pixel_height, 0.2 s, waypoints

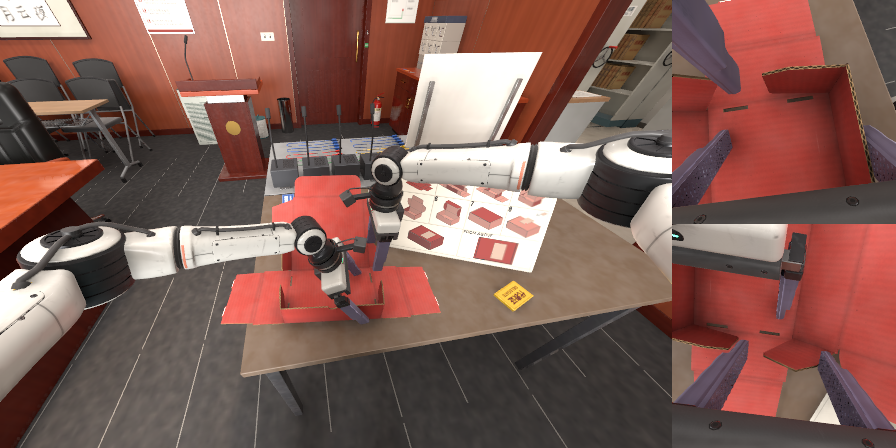R 104 463 398, 0 100 2, -6 -2 100, 84. L 62 536 317, 45 89 4, 5 2 -100, 127. Base. Head -4 42. Camera 553, 0 67 74, 100 0 0

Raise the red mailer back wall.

R375260086496500500499 L358297000496500501501
